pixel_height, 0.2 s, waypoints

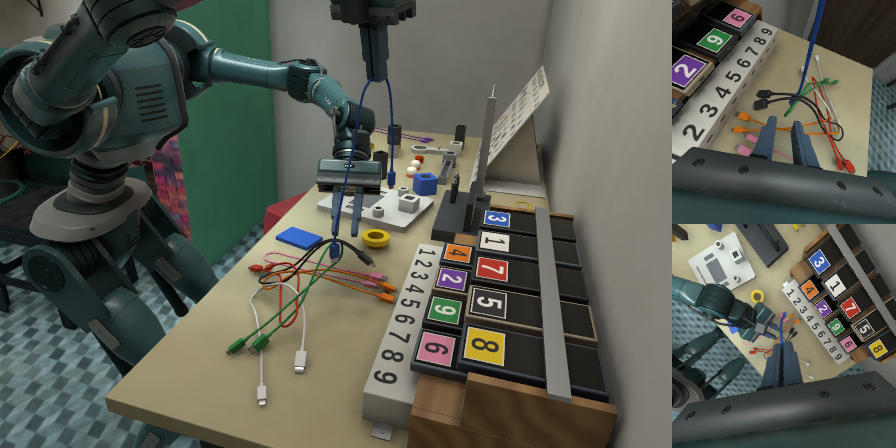R 60 122 730, 14 98 15, 72 1 -69, 3. L 19 386 752, -9 71 -70, -99 0 12, 22. Base. Camera 503, 0 45 89, 100 -1 0

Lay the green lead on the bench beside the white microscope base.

R376071382500500500498 L342240101500500500499
